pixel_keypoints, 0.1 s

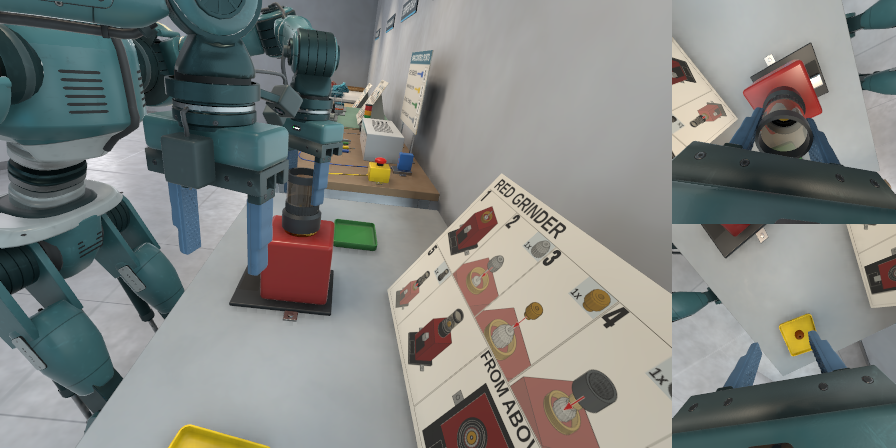R -109 24 331, -10 90 43, 93 23 -27, 66. L -55 -55 580, -11 90 42, -74 -36 57, 57. Base. Camera 408, 11 -90 -43

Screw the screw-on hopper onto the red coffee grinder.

R380345501350520501426553501 L472343503463441513472463492 B500500500
